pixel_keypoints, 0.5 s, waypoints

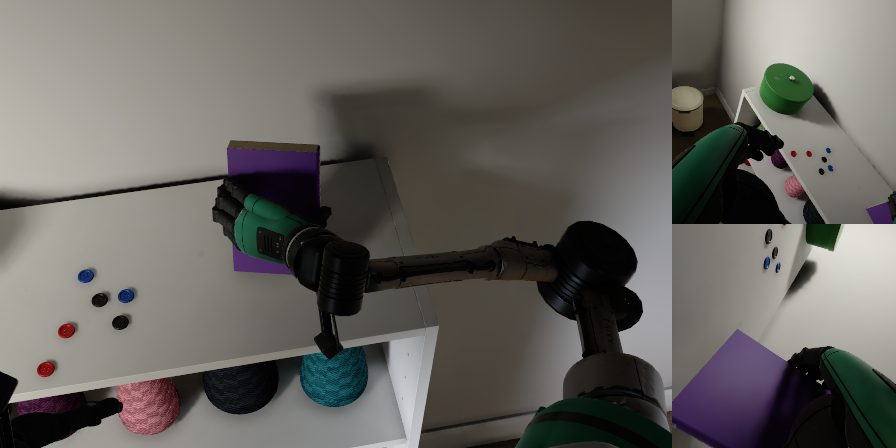R -75 -17 1273, 11 -43 90, -99 -5 10, 96, tips 16 -13 122, 22 111 121, 5 109 125, -12 110 120, -28 103 103. L -255 162 911, 33 -22 92, 94 -1 -34, 96, tips 15 12 123, 21 -106 124, 4 -106 125, -13 -107 122, -28 -104 102. Camera 1104, 1 -62 -78

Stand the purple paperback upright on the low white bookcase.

R439575533503483513417466514t495514502i499490503m501484502r500494502l500500500 L135853500
